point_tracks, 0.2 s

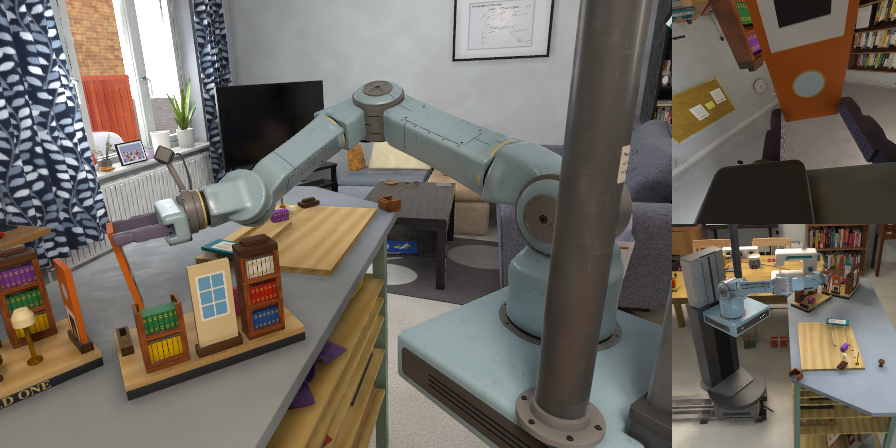R -317 4 674, -88 24 -40, 46 26 -85, 54. Camera 393, -4 -95 -32
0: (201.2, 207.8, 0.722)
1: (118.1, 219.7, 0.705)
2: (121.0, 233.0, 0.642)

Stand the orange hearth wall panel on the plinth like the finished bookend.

0: (197.8, 226.2, 0.717)
1: (111.4, 230.7, 0.689)
2: (115.5, 244.0, 0.631)
